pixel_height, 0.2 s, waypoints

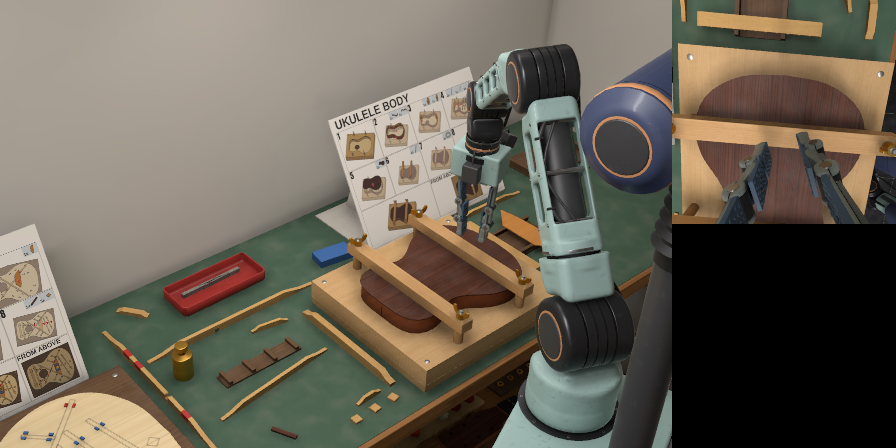R 283 1104 1588, 0 100 1, 86 1 -51, 32. Base. Camera 1216, 1 57 82, 100 -1 0

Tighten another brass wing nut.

R492239113499457500500 B500500500
